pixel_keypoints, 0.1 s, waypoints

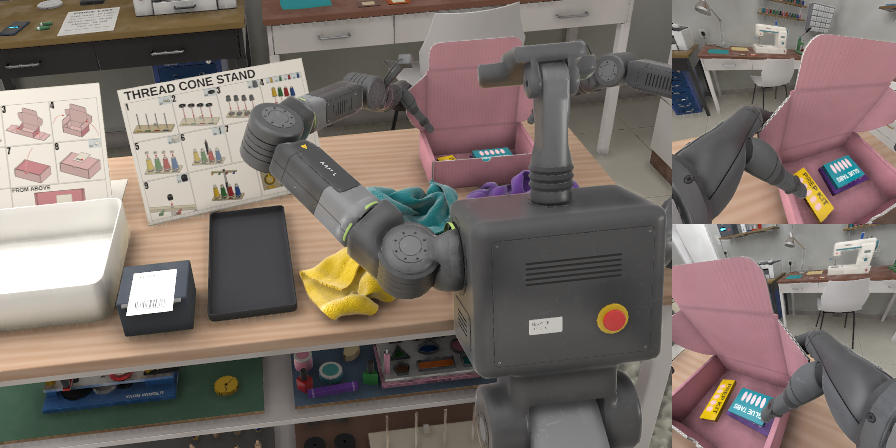R 426 -269 1665, -66 63 40, -14 -63 77, 96, tips 15 -12 123, 21 106 124, 4 107 125, -13 107 122, -28 105 102. L 203 -249 1656, 73 50 46, 5 64 -77, 96, tips 15 12 123, 21 -105 124, 4 -106 126, -13 -107 122, -28 -104 102. Base. Camera 856, -5 -83 -56

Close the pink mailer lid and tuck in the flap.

R729260507705339500679303499t500500500i500500500m500500500r500500500l500499500 L543284507580356500581316499t500500500i500500500m500500500r500500500l500500500 B500500500
